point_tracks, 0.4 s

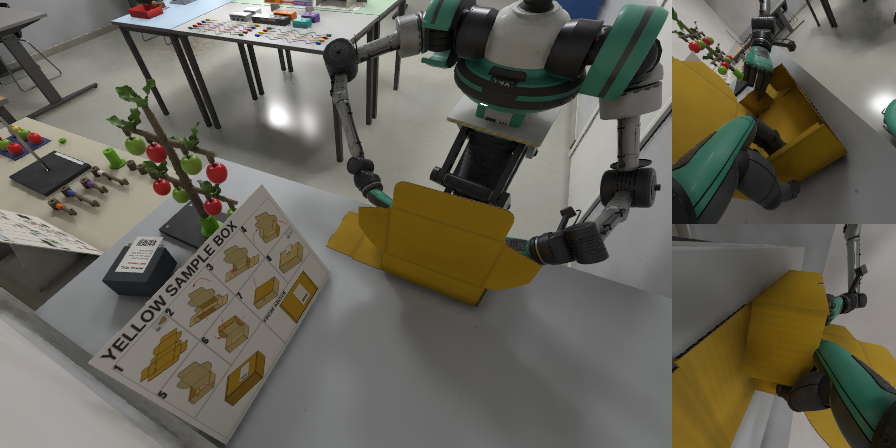R 128 48 833, -22 97 -14, 93 16 -32, 0, tips 13 45 123, 16 56 125, 7 45 63, -10 43 56, -22 42 51. L 362 102 769, -8 62 78, 88 41 -24, 20, tips 13 -16 123, 21 -50 122, 4 -51 123, -10 -44 55, -22 -41 51. Base. Camera 1497, -6 -66 -75
0: (392.3, 197.9, 0.850)
1: (379.8, 240.6, 0.837)
2: (387.3, 242.0, 0.830)
3: (0.013, 0.045, 0.123)
4: (0.016, 0.056, 0.125)
5: (0.007, 0.045, 0.063)
6: (-0.010, 0.043, 0.056)
7: (-0.022, 0.042, 0.051)
10: (508.7, 236.2, 0.676)
11: (491.9, 268.7, 0.765)
12: (475.5, 261.4, 0.774)
13: (0.013, -0.016, 0.123)
14: (0.021, -0.050, 0.122)
15: (0.004, -0.051, 0.123)
16: (-0.010, -0.044, 0.055)
17: (-0.022, -0.041, 0.051)
base: (0.000, 0.000, 0.000)

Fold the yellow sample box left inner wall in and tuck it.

0: (391.6, 199.4, 0.851)
1: (378.8, 242.0, 0.837)
2: (386.3, 243.5, 0.831)
3: (0.022, 0.083, 0.098)
4: (0.026, 0.015, 0.099)
7: (-0.021, 0.041, 0.052)
10: (506.2, 243.2, 0.688)
11: (491.3, 273.0, 0.779)
12: (476.1, 266.6, 0.788)
13: (0.013, -0.015, 0.123)
14: (0.020, -0.046, 0.123)
15: (0.005, -0.050, 0.121)
16: (-0.010, -0.045, 0.056)
17: (-0.022, -0.041, 0.052)
base: (0.000, 0.000, -0.001)
